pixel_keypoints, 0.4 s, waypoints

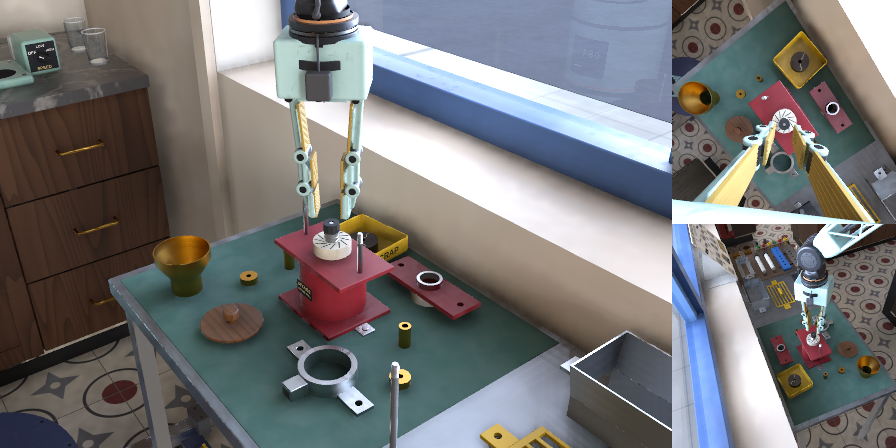R -9 -37 1042, 3 87 49, 99 5 -14, 34. Base. Camera 677, -2 -87 -49

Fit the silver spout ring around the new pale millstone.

R485386434467510432507505444 B500500500
